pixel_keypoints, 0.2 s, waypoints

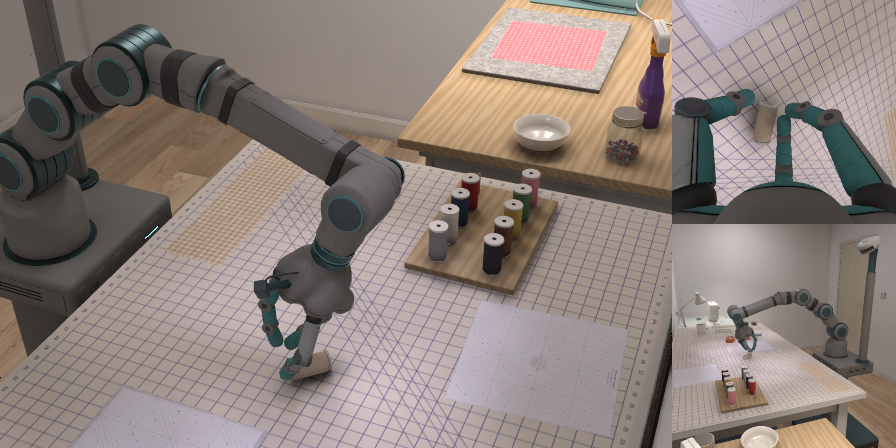R -76 178 1429, -37 73 57, -10 -64 76, 34, tips 0 -55 179, 11 6 179, -11 6 179. Camera 1018, -3 -82 -57

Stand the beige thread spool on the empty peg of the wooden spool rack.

R479598507453697508450662505t500500500i499500500m501500500
